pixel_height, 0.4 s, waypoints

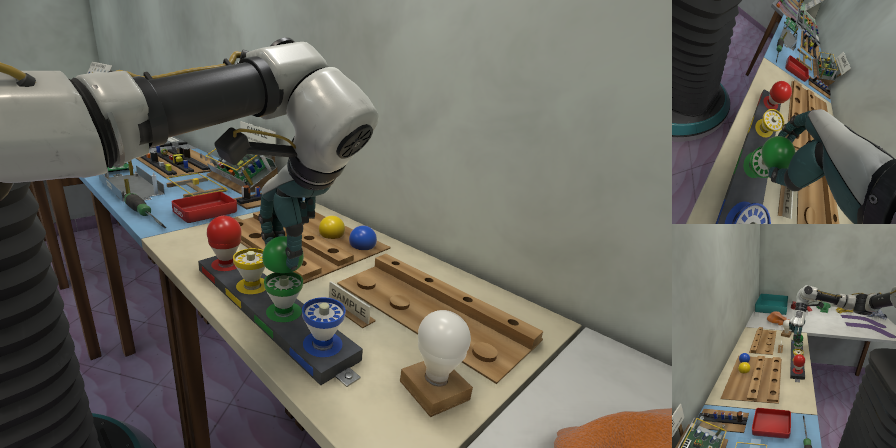R -62 255 505, 0 100 0, -47 0 88, 46, tips 15 17 124, 24 78 125, 6 77 125, -10 42 56, -22 41 51. Base. Camera 372, 2 39 92, 100 -4 0

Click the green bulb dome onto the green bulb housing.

R281259107500497500485t503535490i498481496m500482495r500500500l500500500 B500500500
